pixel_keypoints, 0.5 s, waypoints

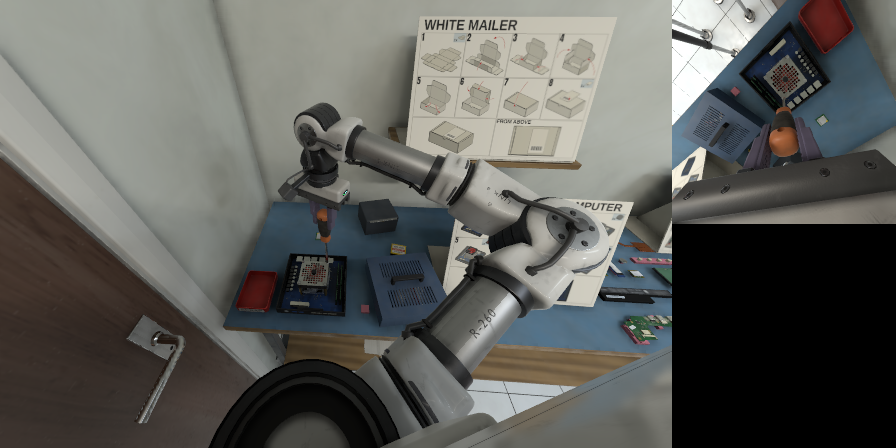R -29 -7 542, 1 71 71, -86 -36 37, 31. Base. Head -16 45. Camera 621, 0 -71 -71

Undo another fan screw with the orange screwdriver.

R485432499495490532480501467 B500501501 E500500
